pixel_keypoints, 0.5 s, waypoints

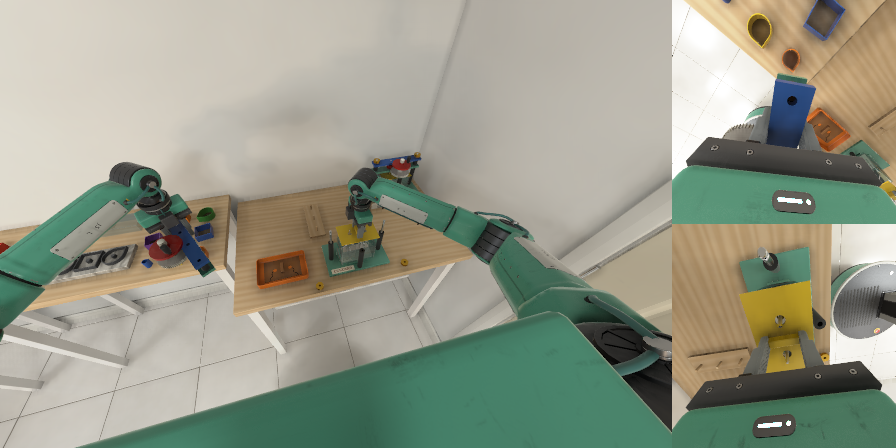R 78 20 808, 0 66 75, 26 72 -64, 43. L -465 33 679, -1 65 76, 71 -53 46, 36. Base. Camera 1586, 0 -66 -75

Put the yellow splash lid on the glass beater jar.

R523475511518502506522518515 L324472498354508495338520501 B501500500
